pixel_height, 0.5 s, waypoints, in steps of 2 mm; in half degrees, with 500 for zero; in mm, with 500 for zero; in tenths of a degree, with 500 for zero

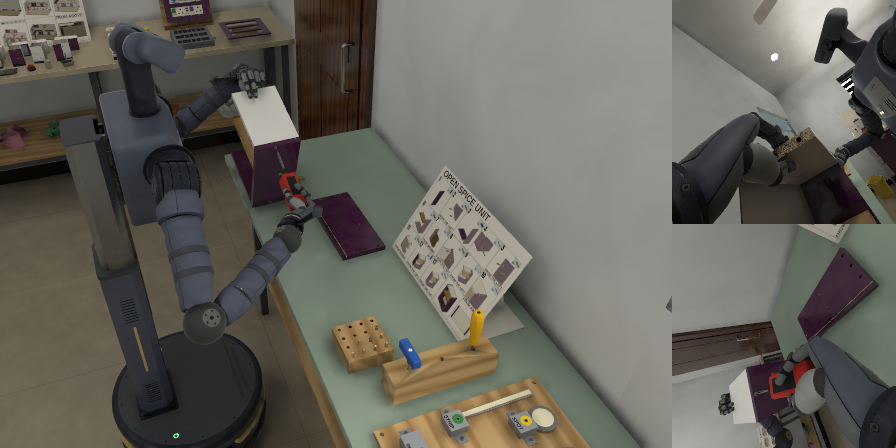R -103 986 1391, -32 -32 89, 61 65 45, 15, tips -12 29 118, 20 41 117, 7 77 126, -9 87 121, -31 72 109. L -252 877 1716, 31 38 -87, -12 93 36, 9, tips 15 -31 124, 23 -56 125, 6 -55 124, -10 -43 56, -22 -42 51. Base. Camera 2086, 0 63 78, 100 -1 0

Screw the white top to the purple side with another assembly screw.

R302201541499499504489t525532492i500504501m498476494r497493500l505496499 L252096604500500500491t507451470i496524487m498522487r500500500l500500500 B500500500
